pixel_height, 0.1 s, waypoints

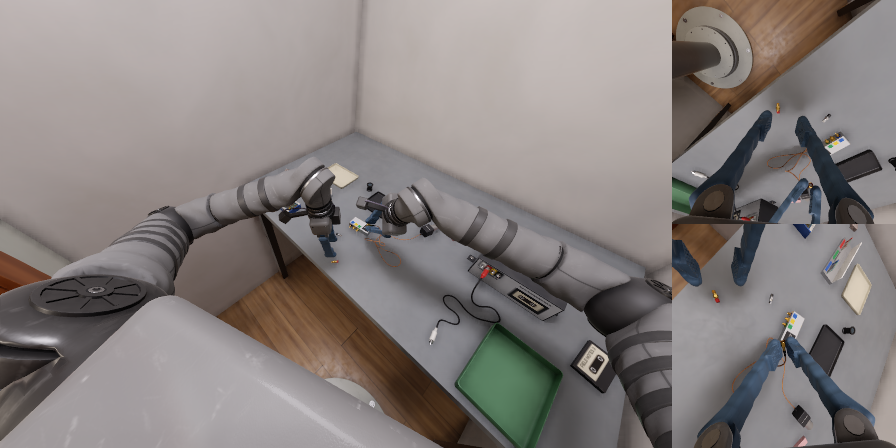R 109 517 456, -25 83 50, 4 -50 86, 7. L -16 544 397, 14 99 4, 5 -5 100, 38. Camera 624, 0 75 66, 100 0 0

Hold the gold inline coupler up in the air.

R376220119517484501499 L335250062495483513500
